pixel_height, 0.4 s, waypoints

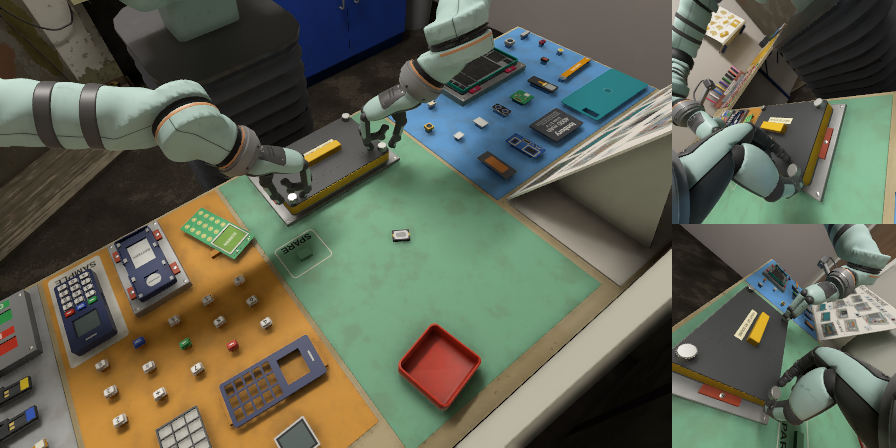R -108 455 396, -1 100 -1, 97 2 26, 12, tips 13 22 105, 13 57 105, 6 36 61. L 36 455 500, 0 100 0, 100 0 9, 12, tips 12 -22 104, 13 -57 106, 5 -36 62. Base. Camera 500, -7 80 59, 100 9 0

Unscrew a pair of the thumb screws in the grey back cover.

R290194045501594499499t500500500i500500500m500501501 L380142044501594500499t500500500i500502500m500500500 B500500500
